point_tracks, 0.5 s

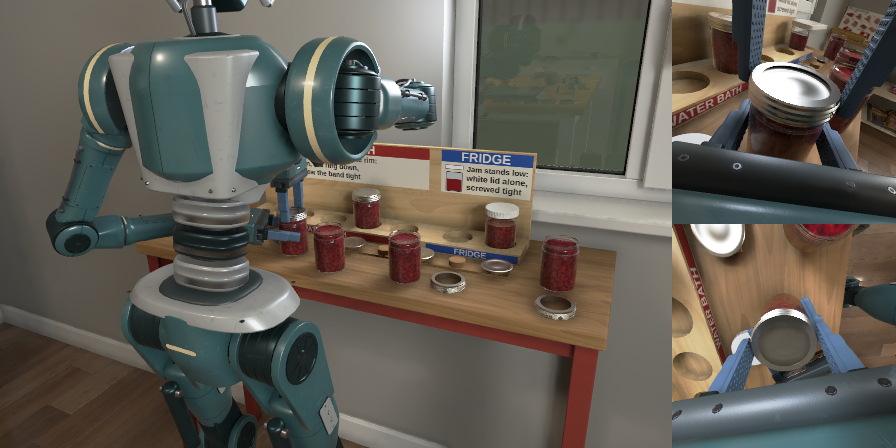R -103 -30 1273, 4 94 35, -32 34 -88, 72. L -94 16 1291, 99 13 2, -3 36 -93, 68. Base. Camera 531, -5 -93 -36
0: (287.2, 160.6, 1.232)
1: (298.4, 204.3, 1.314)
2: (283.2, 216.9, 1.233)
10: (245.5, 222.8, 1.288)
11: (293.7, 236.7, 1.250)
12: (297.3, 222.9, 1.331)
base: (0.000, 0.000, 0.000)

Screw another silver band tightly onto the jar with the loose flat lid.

0: (287.5, 161.6, 1.233)
1: (308.5, 209.9, 1.279)
2: (274.0, 212.7, 1.271)
10: (244.8, 224.7, 1.272)
11: (296.4, 234.9, 1.255)
12: (294.9, 222.8, 1.326)
